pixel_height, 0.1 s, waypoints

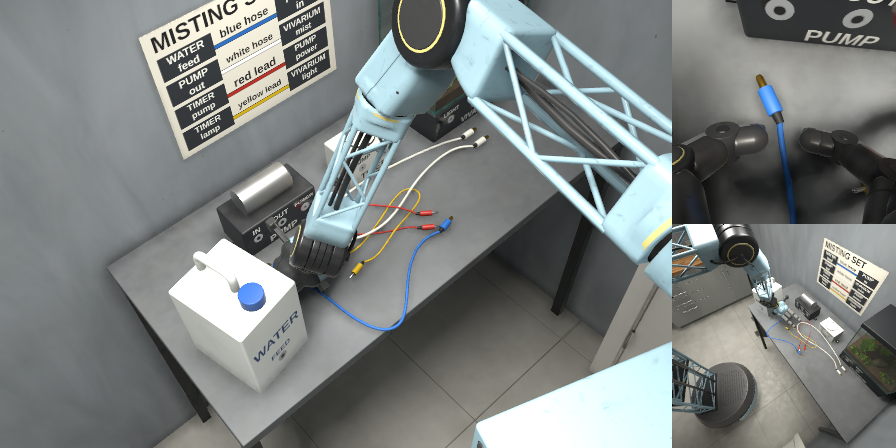R -178 1096 767, -29 85 43, 76 -7 64, 27, tips 0 -26 158, 30 125 157, 0 24 160, -30 125 157. Camera 1106, -6 78 63, 100 8 0

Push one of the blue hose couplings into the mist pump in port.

R291268022t500499500i500500501m500500500r500499501
